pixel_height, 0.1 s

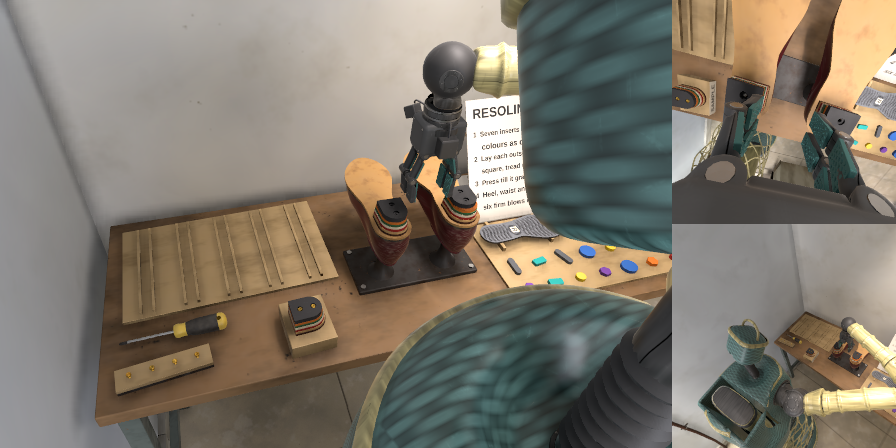R 193 569 740, 0 100 0, 96 0 27, 62. Base. Camera 822, 2 67 74, 100 -3 0

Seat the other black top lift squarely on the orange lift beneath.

R448181253500500500500 B500500500
